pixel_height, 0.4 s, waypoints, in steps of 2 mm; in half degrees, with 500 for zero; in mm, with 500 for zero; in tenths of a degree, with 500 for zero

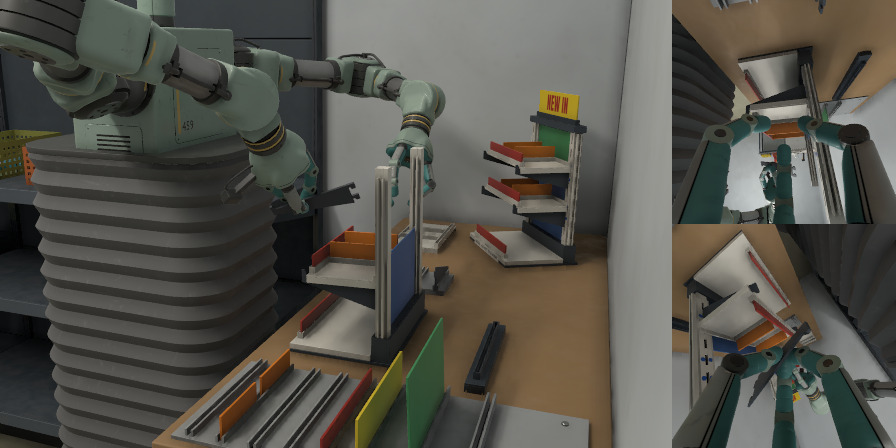R -55 244 1069, 28 73 63, -21 -59 78, 0, tips 0 -9 146, 5 4 145, -5 4 146. L 123 292 1313, -25 73 -64, 96 26 -8, 36, tips 0 26 146, 22 -13 147, -22 -13 147. Base. Camera 1260, 0 25 97, 100 0 0

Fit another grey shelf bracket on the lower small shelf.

R301208503467512521524t501523485i476485479m523481479 L417218459532515476501i500500500m500500500 B500500500
